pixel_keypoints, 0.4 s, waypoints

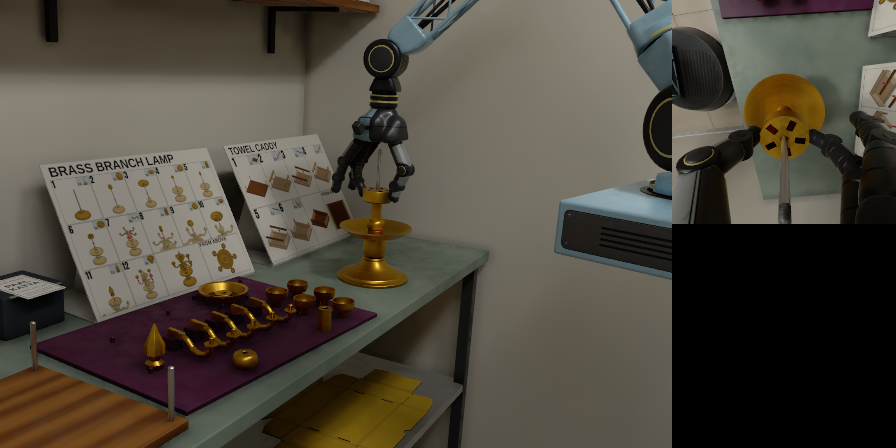R 92 -76 1562, -5 97 22, -77 -18 61, 58, tips 0 -41 175, 30 94 176, 0 40 178, -30 94 176. Camera 476, 5 -97 -23

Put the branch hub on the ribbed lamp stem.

R544365500557451498526443501t500497500i500500500m500501500r500500500
